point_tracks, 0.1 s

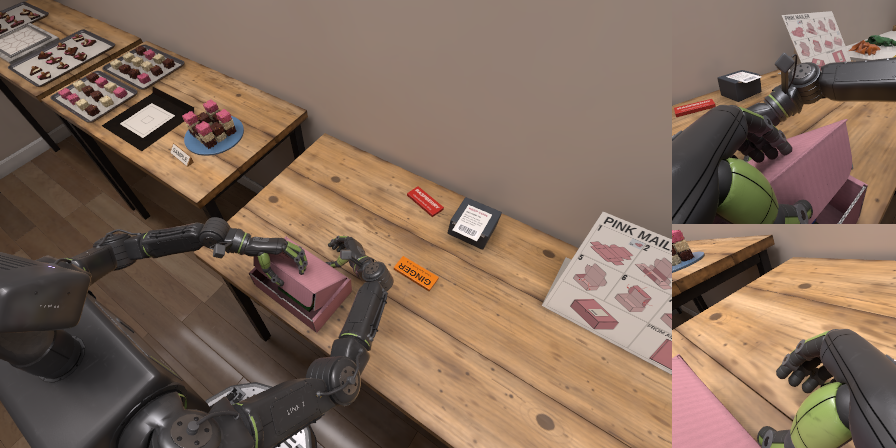R -16 92 1173, -70 25 67, 22 -82 53, 49, tips 15 15 124, 21 79 126, 4 79 125, -13 80 122, -27 82 109. L -121 135 1030, 50 82 28, -86 50 7, 50, tips 17 -16 124, 22 -78 125, 4 -84 125, -13 -88 122, -27 -80 109. Base. Camera 1842, -8 -60 -80
0: (359.1, 245.3, 1.092)
1: (327.0, 263.7, 1.154)
2: (332.2, 243.9, 1.191)
3: (0.015, 0.015, 0.124)
4: (0.021, 0.079, 0.126)
5: (0.004, 0.079, 0.125)
6: (-0.013, 0.080, 0.122)
7: (-0.027, 0.082, 0.109)
10: (264.2, 237.4, 0.997)
11: (278.2, 280.7, 1.032)
12: (300.6, 267.7, 1.027)
13: (0.017, -0.016, 0.124)
14: (0.022, -0.078, 0.125)
15: (0.004, -0.084, 0.125)
16: (-0.013, -0.088, 0.122)
17: (-0.027, -0.080, 0.109)
base: (0.000, 0.000, 0.000)

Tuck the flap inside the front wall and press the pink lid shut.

0: (359.1, 245.3, 1.092)
1: (326.9, 263.8, 1.154)
2: (332.2, 243.9, 1.191)
5: (0.004, 0.080, 0.125)
7: (-0.027, 0.081, 0.109)
10: (264.3, 238.1, 1.000)
11: (281.9, 278.8, 1.038)
12: (298.8, 268.7, 1.033)
13: (0.015, -0.026, 0.123)
14: (0.021, -0.069, 0.124)
15: (0.004, -0.080, 0.125)
16: (-0.013, -0.087, 0.122)
17: (-0.027, -0.076, 0.109)
